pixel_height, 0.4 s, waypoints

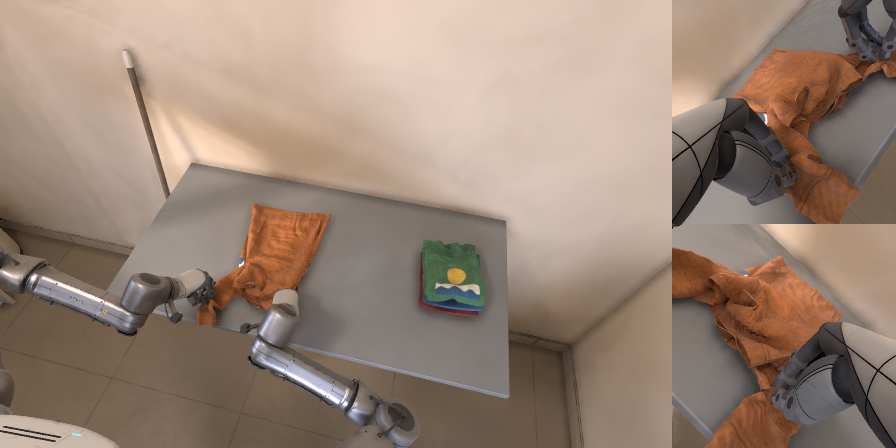R -133 1077 512, 0 100 3, 1 -3 100, 0, tips 18 49 132, 23 62 135, 6 59 134, -11 57 132. L -356 1050 547, 2 100 3, -58 3 -82, 0, tips 18 -48 131, 19 -63 136, 7 -60 135, -11 -55 131. Base. Camera 1104, 1 79 62, 100 -1 0

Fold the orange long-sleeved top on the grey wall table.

R290314039500483500500t503528485i499479491m499492496r500499500 L198295058500512500501t503474487i502523490m500510495r500500500 B500500500
